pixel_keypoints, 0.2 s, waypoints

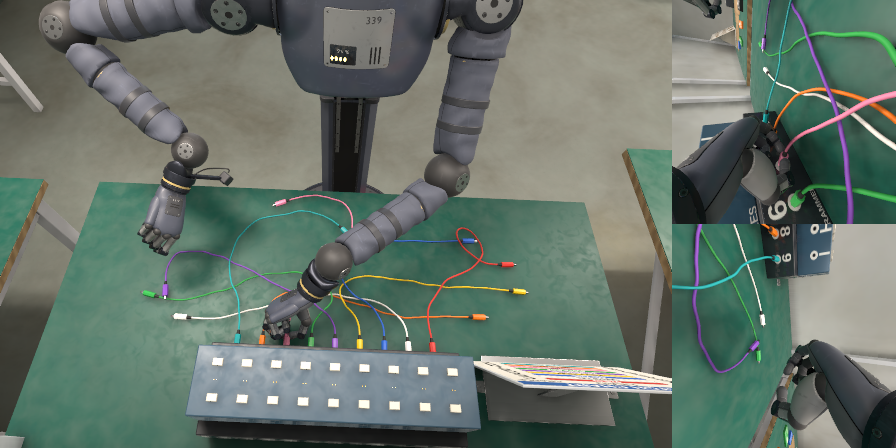R -402 34 945, -70 47 54, 22 86 -47, 9, tips 18 30 106, 18 64 108, 7 44 74, -10 40 66, -21 39 60. L -105 250 916, 1 94 33, 100 1 -8, 2, tips 18 -36 106, 18 -59 108, 7 -45 62, -10 -43 56, -22 -42 51. Base. Camera 1760, 2 -49 -87

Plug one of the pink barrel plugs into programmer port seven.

R345483500318512502318532498t500501501i501499500m500500500r500500500l500500500 L449602498454677499448676498t502479486i505519487m500500500r500500500l501500500 B500500500
